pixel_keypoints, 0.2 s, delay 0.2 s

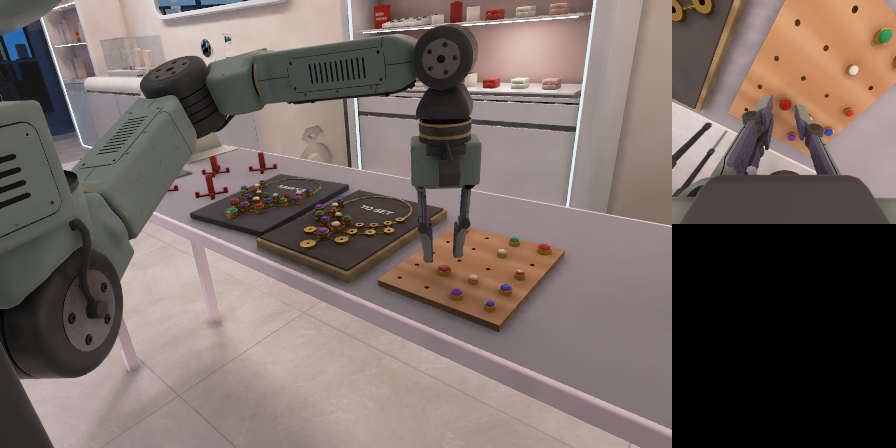R 149 27 622, 8 91 41, 99 -1 -17, 28. Base. Camera 346, -9 -91 -40

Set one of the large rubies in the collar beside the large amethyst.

R607413505588537504624536504 B500500500
